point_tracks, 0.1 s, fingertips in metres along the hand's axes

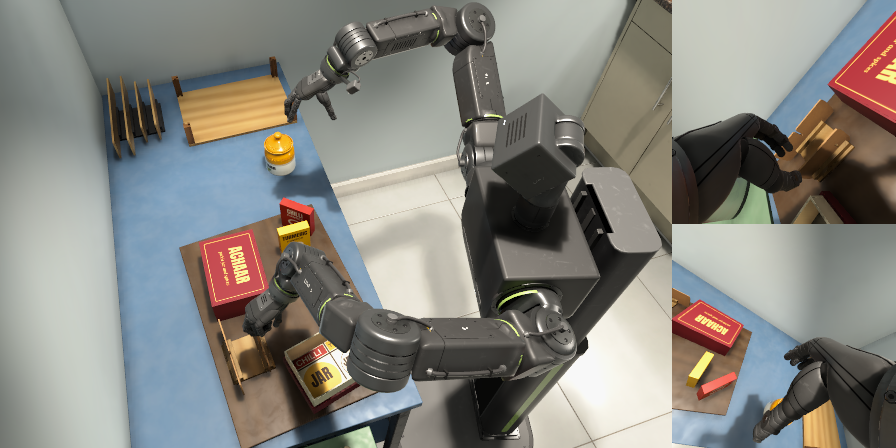R -56 -245 1207, 0 61 79, -100 2 -2, 81, tips 13 -10 103, 18 89 104, 3 90 105, -11 90 102, -24 88 86. L -147 215 1115, 6 71 70, 94 -27 19, 26, tips 13 -19 105, 20 -57 106, 5 -58 105, -9 -34 56, -18 -33 51. Base. Camera 1163, 0 -61 -79
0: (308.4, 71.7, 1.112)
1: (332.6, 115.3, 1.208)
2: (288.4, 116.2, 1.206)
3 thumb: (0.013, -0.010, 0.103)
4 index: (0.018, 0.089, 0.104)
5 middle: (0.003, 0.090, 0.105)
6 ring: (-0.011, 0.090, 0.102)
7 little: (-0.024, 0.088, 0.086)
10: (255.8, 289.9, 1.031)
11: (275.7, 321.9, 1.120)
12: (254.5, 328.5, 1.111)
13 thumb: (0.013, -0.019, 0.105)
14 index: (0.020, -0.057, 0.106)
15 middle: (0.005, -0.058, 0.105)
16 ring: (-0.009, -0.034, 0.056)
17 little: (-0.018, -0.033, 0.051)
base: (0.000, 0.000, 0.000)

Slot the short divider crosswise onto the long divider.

0: (308.3, 71.7, 1.112)
1: (332.6, 115.3, 1.208)
2: (288.4, 116.3, 1.206)
10: (247.0, 294.8, 1.053)
11: (265.7, 326.8, 1.140)
12: (248.0, 333.4, 1.131)
13 thumb: (0.013, -0.022, 0.105)
14 index: (0.020, -0.054, 0.106)
15 middle: (0.005, -0.054, 0.105)
17 little: (-0.017, -0.033, 0.050)
